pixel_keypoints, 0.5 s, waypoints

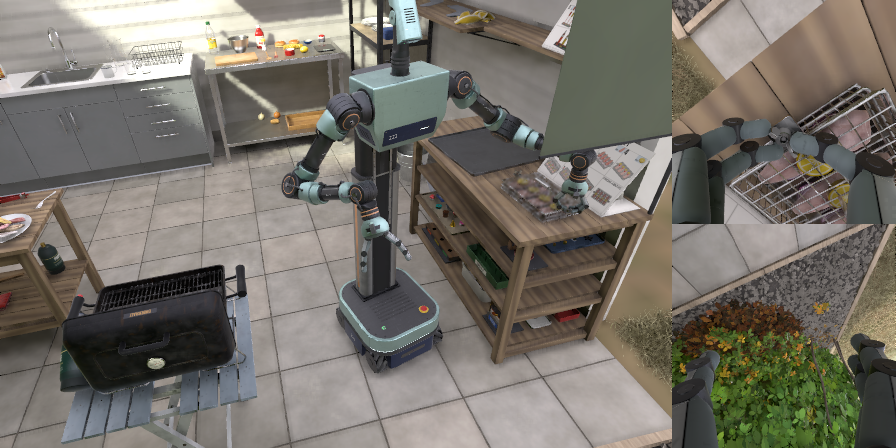R 159 121 1374, 31 95 6, 93 -29 -24, 126, tips 0 -75 146, 12 74 147, -12 74 147. L 940 -53 1736, 6 81 58, -91 -20 37, 11, tips 0 14 129, 12 -19 131, -12 -8 130. Base. Camera 1870, -6 -81 -58

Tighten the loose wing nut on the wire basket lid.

R537502500t500500500i500500500m500500500 L737441500723477502734480499t500503500i500498500m500497500 B500500500
